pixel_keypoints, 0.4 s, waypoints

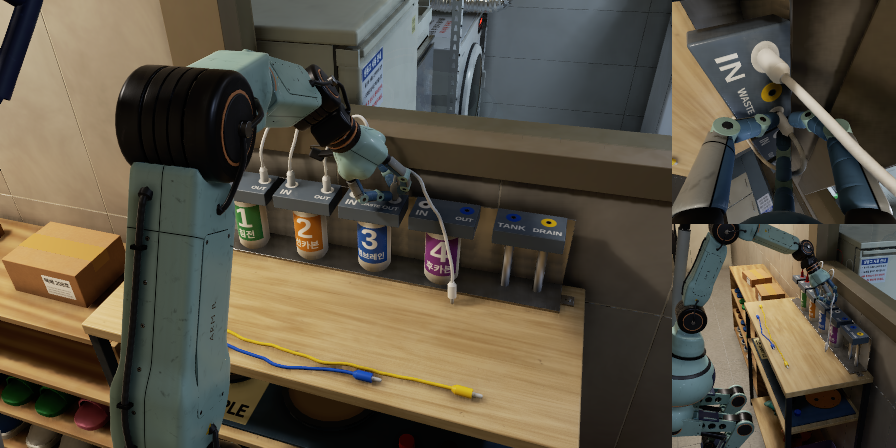R 99 -63 1036, 56 48 68, 66 -75 -1, 14, tips 0 -15 144, 12 7 146, -14 7 146. Base. Camera 718, -5 -82 -57

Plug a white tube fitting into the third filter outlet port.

R532378493549459495564430504t500493503i505502501m496503501 B500500500
